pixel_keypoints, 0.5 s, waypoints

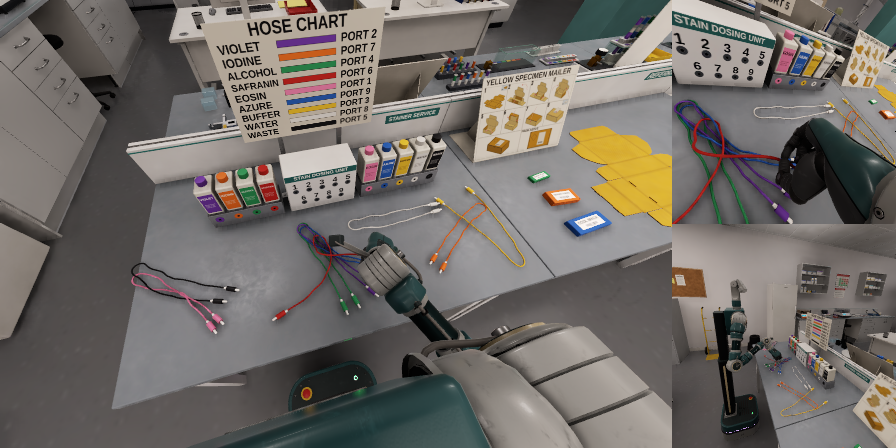R 78 91 658, -20 47 86, 44 -74 51, 0, tips 17 41 107, 19 54 108, 7 44 66, -10 40 58, -21 40 53. Base. Head -15 56. Camera 1512, 0 -56 -83

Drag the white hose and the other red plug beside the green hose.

R502571479491591490499583490t503518487i504484488m500501497r499502498l500501498 B500500500
